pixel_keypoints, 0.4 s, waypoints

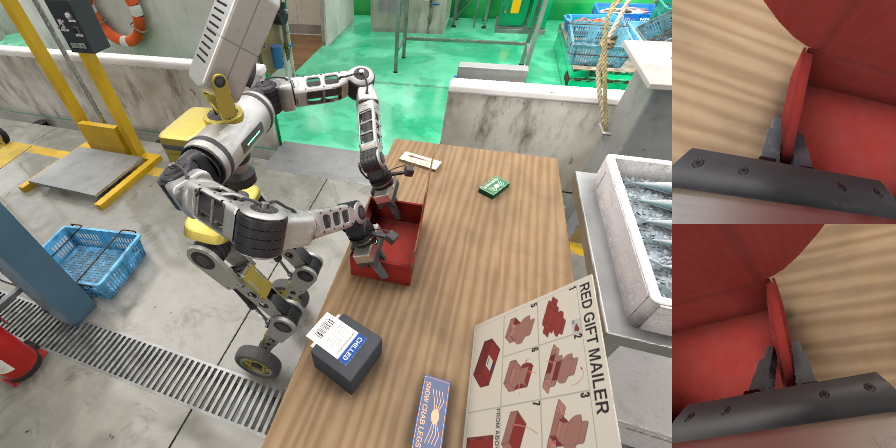R 131 124 972, 47 71 53, -28 69 -67, 22. L 199 -32 1140, 46 72 53, -29 68 -68, 9. Base. Camera 811, -6 -72 -70

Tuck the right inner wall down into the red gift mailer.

R529527509548566503546578512 L546445510560490512562484507 B500500500
